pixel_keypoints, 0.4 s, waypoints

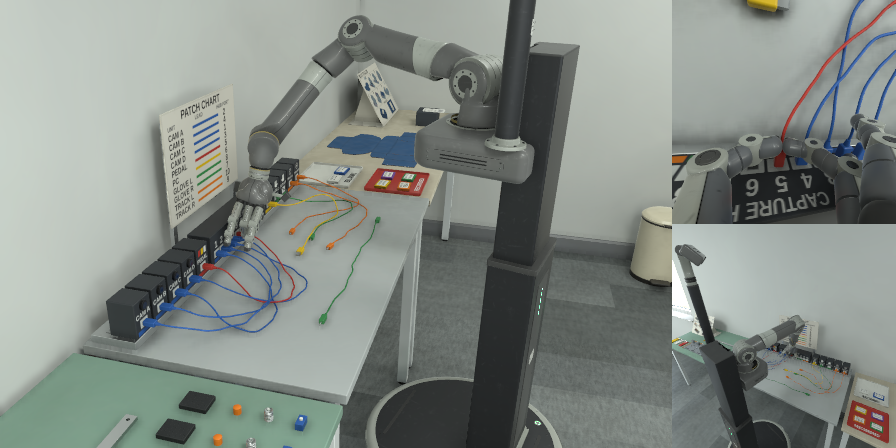R -257 34 1852, -19 96 23, -19 19 -96, 0, tips 0 -14 159, 30 95 176, 0 8 160, -30 96 176. Base. Camera 820, 1 -92 -40

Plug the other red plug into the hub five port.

R419457500414514505410518496t500492499i500524485m500512500r500525484 B500500500
